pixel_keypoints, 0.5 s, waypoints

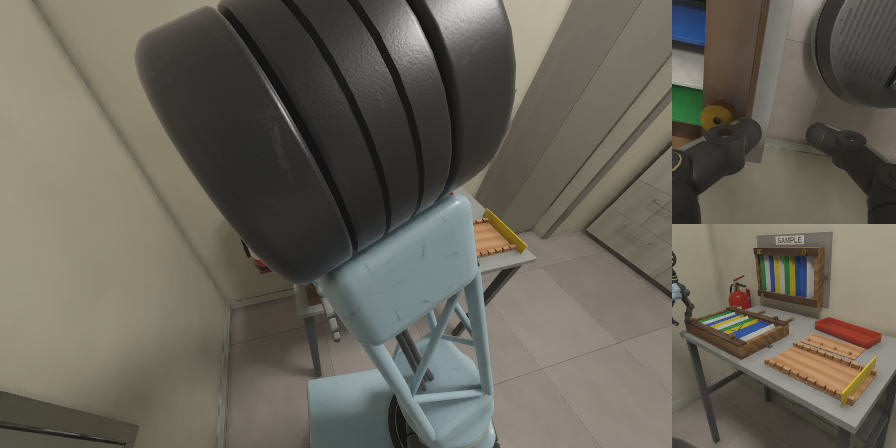R -20 230 772, 0 71 70, 40 65 -65, 35, tips 0 -30 176, 30 125 157, 0 28 178, -30 125 157. Base. Camera 796, 0 -71 -70

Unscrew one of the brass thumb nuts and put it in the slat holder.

R495560537493580538497606528t500498501i500500500m500500500r500500500 B500500500
